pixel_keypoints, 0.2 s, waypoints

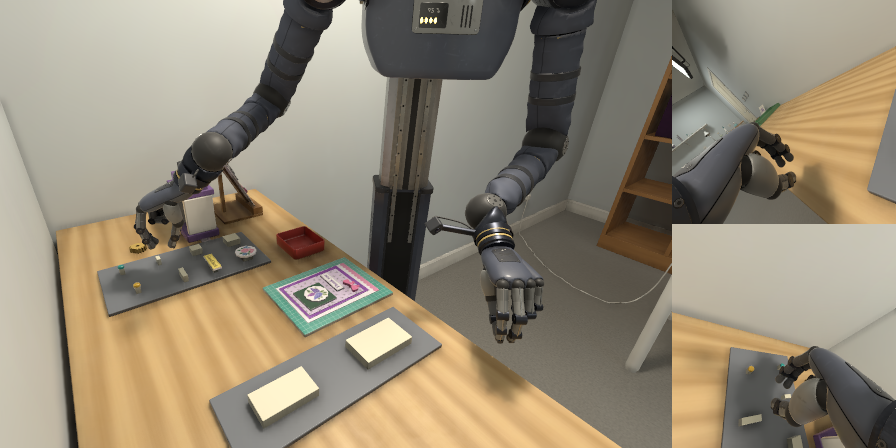R -358 36 751, -11 88 45, -99 -7 -12, 21, tips 15 29 125, 23 65 126, 6 65 125, -10 40 66, -21 39 60. L 262 170 576, -1 100 -3, 3 3 100, 13, tips 15 -33 125, 24 -60 126, 6 -60 125, -10 -41 66, -21 -39 60. Base. Camera 477, 2 -89 -45

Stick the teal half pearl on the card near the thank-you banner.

R304446506323527502301522511t500500500i500500500m500500500r500500500l500500500 L663545500658654504669663496t500501500m500500500l500500500 B500500500
